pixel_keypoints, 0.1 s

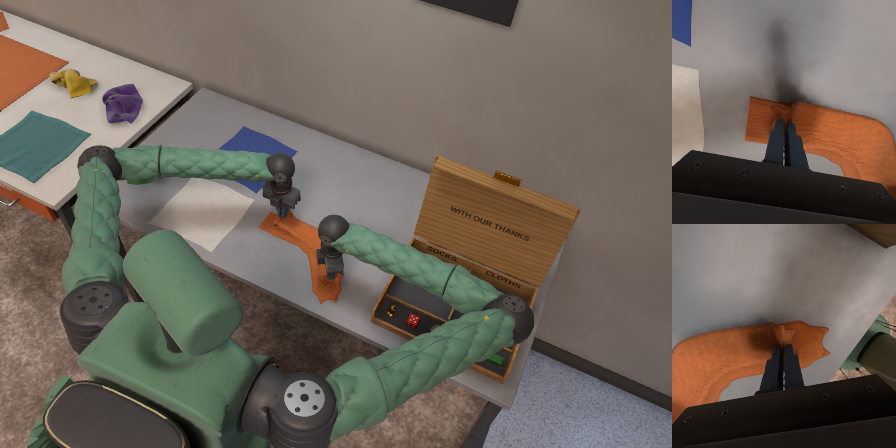R -14 149 1694, -4 63 78, 16 77 -62, 4. L -173 -34 1833, -4 63 77, 90 36 -25, 4. Base. Camera 2258, 4 -63 -78

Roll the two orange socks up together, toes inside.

R493543504491576502492582505 L443452504445490505442488503 B500500500
